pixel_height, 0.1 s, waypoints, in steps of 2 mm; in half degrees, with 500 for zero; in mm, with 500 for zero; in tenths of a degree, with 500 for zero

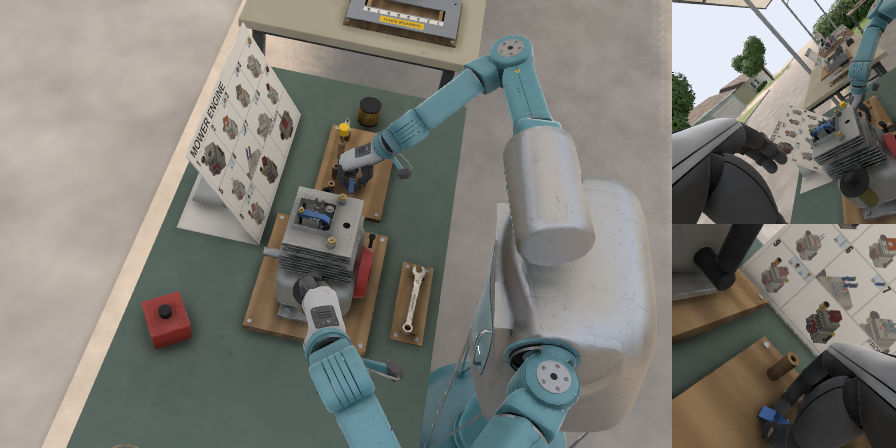R 160 1383 1117, 0 100 0, -100 0 7, 0, tips 16 36 123, 16 59 123, 7 43 72. L 62 1042 565, -8 94 33, 22 34 -91, 82, tips 15 2 125, 21 -96 126, 4 -96 125. Base. Camera 2169, 7 81 58, 100 -9 0

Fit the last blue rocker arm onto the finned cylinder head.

R351184393500500500499t501510497i502491497m500500498 L317319564500500500500t500500500i500500500m500499500 B500500500
